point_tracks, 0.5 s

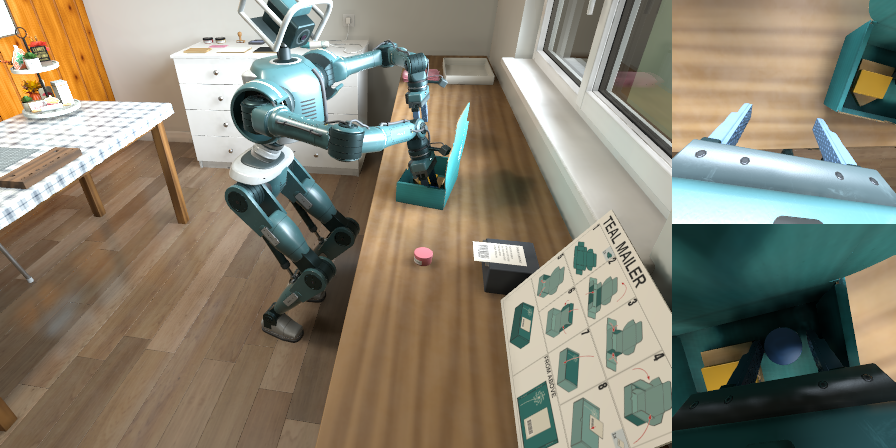R 307 -105 1338, 36 85 39, -42 52 -75, 61. L 309 -365 1519, 19 85 49, -41 52 -75, 86. Base. Camera 694, -4 -83 -56
0: (420.8, 155.7, 1.291)
1: (434.3, 184.3, 1.368)
2: (428.0, 196.0, 1.308)
10: (417.3, 88.9, 1.460)
11: (416.6, 127.4, 1.479)
12: (424.1, 117.3, 1.558)
base: (0.000, 0.000, 0.000)

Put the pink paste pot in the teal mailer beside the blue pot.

0: (419.3, 132.0, 1.241)
1: (432.8, 163.2, 1.319)
2: (426.6, 174.3, 1.258)
10: (417.3, 88.9, 1.460)
11: (416.5, 127.4, 1.479)
12: (424.1, 117.3, 1.558)
